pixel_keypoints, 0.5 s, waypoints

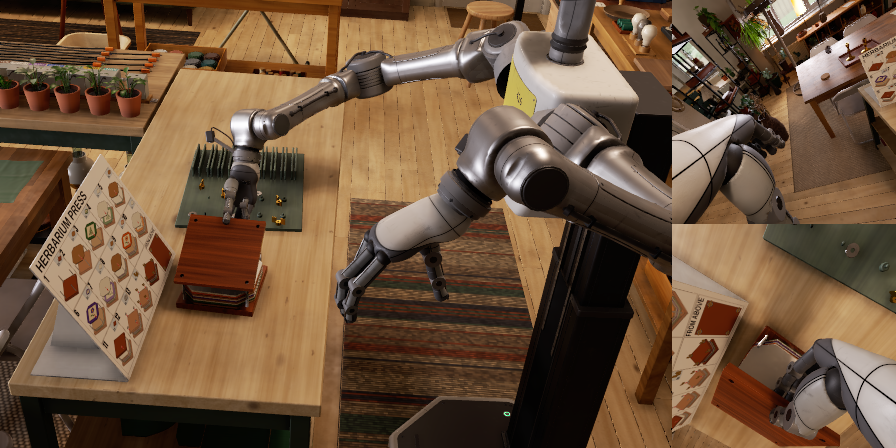R -242 -2 1722, -15 76 -63, -1 63 77, 7, tips 16 37 135, 25 60 135, 7 60 135, -11 47 60. L 71 86 950, -5 83 56, 96 -10 25, 104, tips 9 10 133, 25 -112 135, 6 -113 135, -11 -113 131. Base. Camera 1107, 6 -83 -55

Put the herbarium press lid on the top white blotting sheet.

R405453515393506517393515513t500524490i498490496m500493497r500499500 L566482500602594500508612501 B500500500
